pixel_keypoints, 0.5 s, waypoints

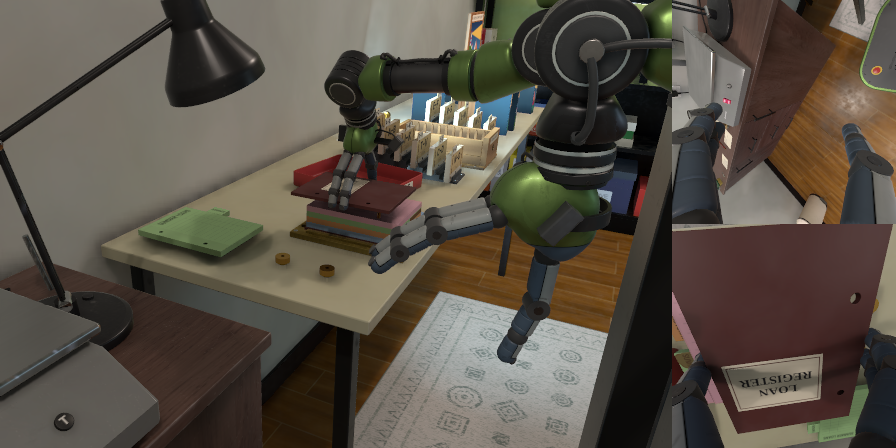R 40 -56 1139, -7 95 31, -43 25 -87, 126, tips 0 -84 139, 12 85 139, -12 85 139. L 101 68 515, -61 70 36, 79 59 18, 126, tips 0 75 145, 12 -74 147, -12 -74 147. Base. Camera 1286, 3 -92 -39

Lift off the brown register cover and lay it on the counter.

R488401406501485414464515403t500512505i500486506m500488506 L712469502671683500548541501 B500499500
